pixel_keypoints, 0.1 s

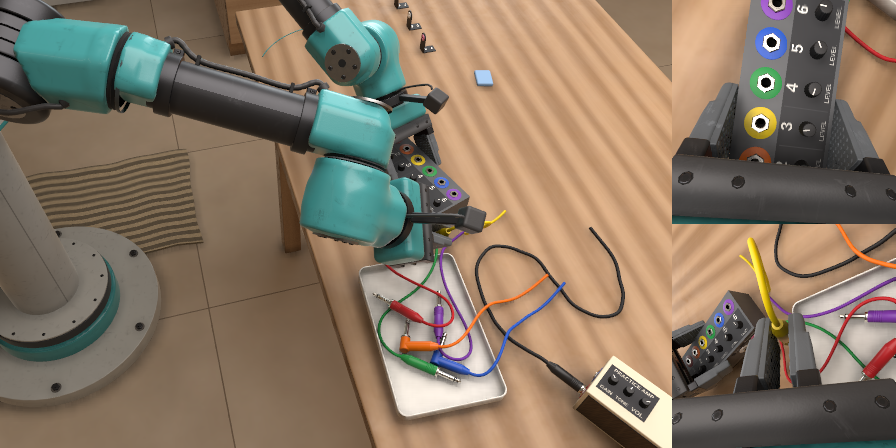R 126 13 806, 62 18 76, 3 97 -26, 12. L 115 -85 969, 37 90 25, -82 44 -36, 70. Camera 749, 3 -61 -79

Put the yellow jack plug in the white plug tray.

R540526497588539499588562505 L546307501554431503592402498
